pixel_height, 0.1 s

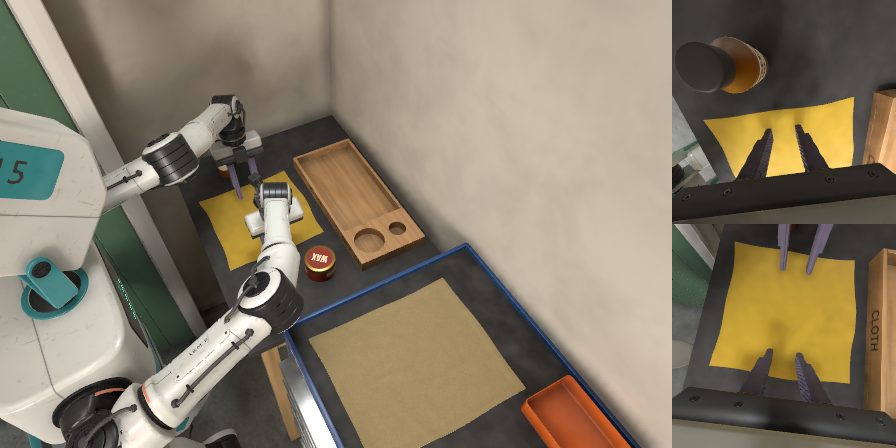R -177 994 740, -15 95 29, 89 0 45, 41. L -261 995 906, 9 98 -18, 89 0 45, 41. Camera 1014, -1 79 62, 100 1 0

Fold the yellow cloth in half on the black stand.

R273237019 L248191017
